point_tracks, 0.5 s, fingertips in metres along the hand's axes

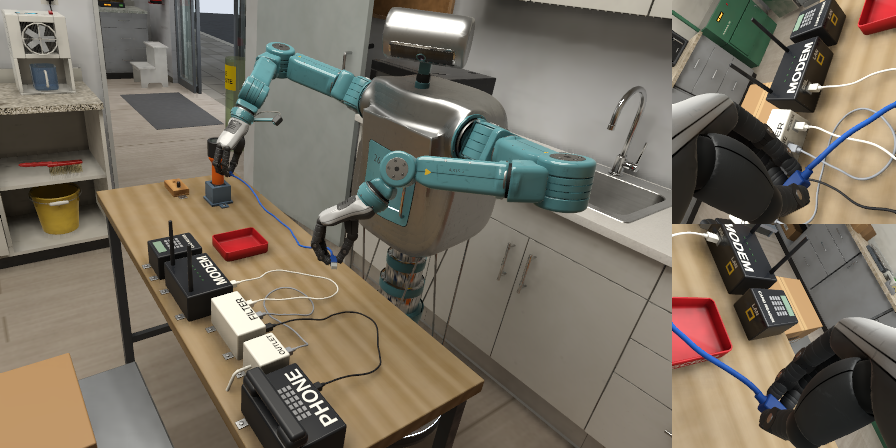R -293 -146 1311, -19 85 50, -44 38 -82, 8, tips 15 36 124, 20 59 125, 5 60 125. L -4 65 968, -10 93 36, 99 9 4, 8, tips 15 -35 124, 20 -59 125, 4 -58 125. Base. Camera 1520, 10 -88 -46
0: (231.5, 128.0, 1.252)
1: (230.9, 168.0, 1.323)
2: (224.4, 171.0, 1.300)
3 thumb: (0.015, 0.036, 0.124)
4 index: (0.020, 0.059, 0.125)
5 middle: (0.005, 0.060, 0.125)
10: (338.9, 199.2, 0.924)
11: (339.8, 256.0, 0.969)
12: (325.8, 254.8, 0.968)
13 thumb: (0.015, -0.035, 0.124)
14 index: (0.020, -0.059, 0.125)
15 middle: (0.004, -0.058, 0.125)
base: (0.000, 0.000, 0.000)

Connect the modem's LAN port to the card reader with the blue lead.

0: (232.0, 127.8, 1.252)
1: (230.3, 168.3, 1.319)
2: (225.8, 170.4, 1.303)
3 thumb: (0.017, 0.057, 0.115)
4 index: (0.020, 0.043, 0.118)
5 middle: (0.005, 0.051, 0.121)
10: (339.5, 198.9, 0.925)
11: (338.2, 255.5, 0.969)
12: (328.4, 254.7, 0.968)
13 thumb: (0.017, -0.055, 0.116)
14 index: (0.020, -0.045, 0.120)
15 middle: (0.004, -0.051, 0.122)
base: (0.056, -0.019, 0.001)
